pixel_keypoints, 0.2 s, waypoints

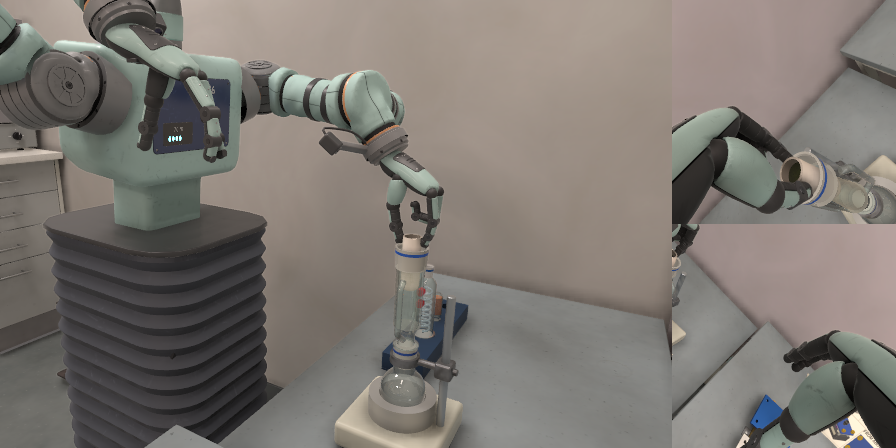R -156 -79 481, -2 97 26, 87 15 -48, 81, tips 13 -10 103, 18 89 104, 3 90 105. L 105 18 655, -2 97 26, -87 -15 48, 12, tips 13 -21 105, 13 -56 106, 5 -37 57. Base. Camera 496, 2 -97 -26

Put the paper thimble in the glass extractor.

R335187500 L582385500569516495583520504t500496500i500505499m500500500 B500500500
